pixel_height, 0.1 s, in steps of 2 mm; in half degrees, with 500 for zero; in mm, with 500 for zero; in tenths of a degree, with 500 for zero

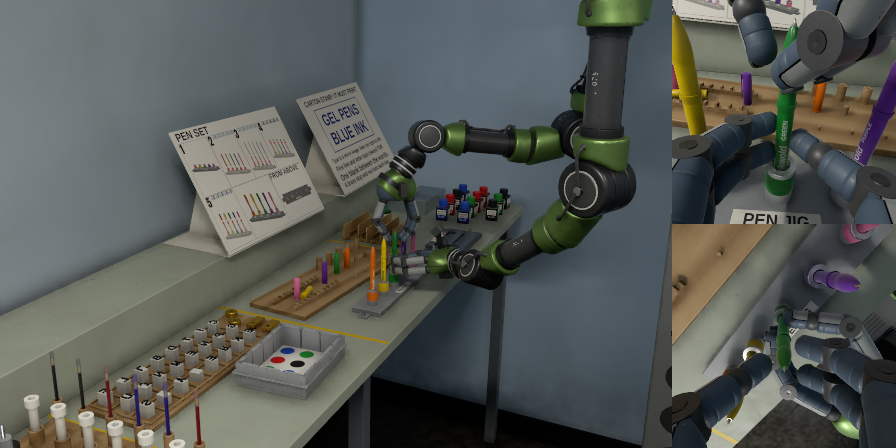R 134 557 1682, 1 100 0, 95 -1 31, 16, tips 0 -17 145, 12 16 147, -12 16 146. L 137 621 1686, -88 18 44, 45 0 89, 7, tips 0 12 146, 12 -12 147, -12 -12 146. Base. Camera 1545, 0 30 95, 100 0 0

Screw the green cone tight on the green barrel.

R395234494500457500500t500500500i500499500m500500500 L396260462500500500493t500496499i500504499m500503499 B500500500
